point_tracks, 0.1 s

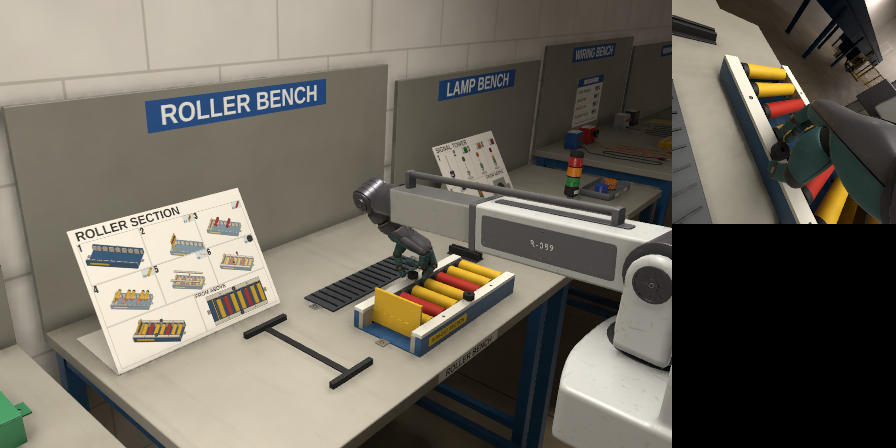R 193 121 1477, -1 93 36, 99 6 -13, 37, tips 15 22 122, 24 74 123, 6 74 123, -8 31 78, -18 32 70. Base. Camera 704, 1 -94 -35
0: (416.0, 226.9, 1.434)
1: (401.5, 271.3, 1.481)
2: (424.7, 273.0, 1.473)
3: (0.015, 0.022, 0.122)
4: (0.024, 0.074, 0.123)
5: (0.006, 0.074, 0.123)
6: (-0.008, 0.031, 0.078)
7: (-0.018, 0.032, 0.070)
base: (0.000, 0.000, 0.000)

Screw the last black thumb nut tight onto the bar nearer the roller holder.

0: (416.0, 226.9, 1.434)
1: (401.4, 271.4, 1.480)
2: (424.8, 272.9, 1.474)
4: (0.024, 0.073, 0.123)
6: (-0.009, 0.031, 0.077)
7: (-0.017, 0.032, 0.070)
